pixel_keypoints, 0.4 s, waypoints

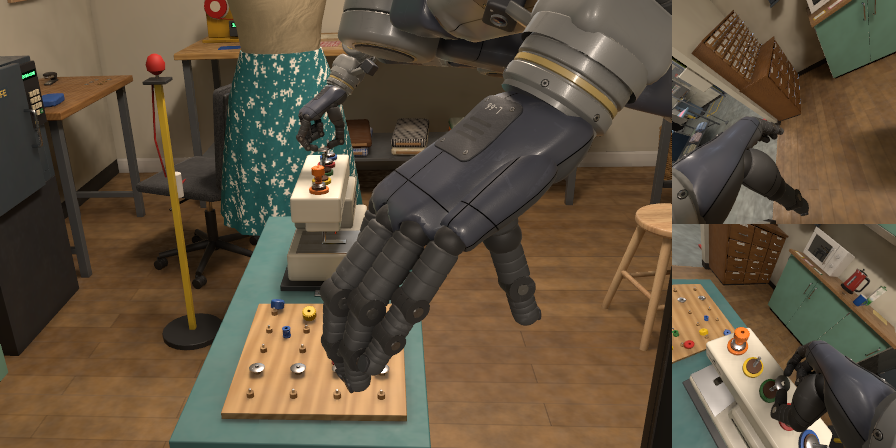R -29 -154 1422, 9 96 27, -93 17 -31, 11, tips 17 28 106, 18 64 108, 6 45 64, -10 43 57, -22 42 51. L 60 60 392, 4 92 39, 95 -16 27, 96, tips 15 12 123, 21 -106 124, 4 -106 125, -13 -107 122, -28 -104 102. Base. Camera 661, -4 -92 -39

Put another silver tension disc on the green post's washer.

R480310500491393499482395501t499502498i501495497m500499499r500500500l500500500 L605353500686621500507680501
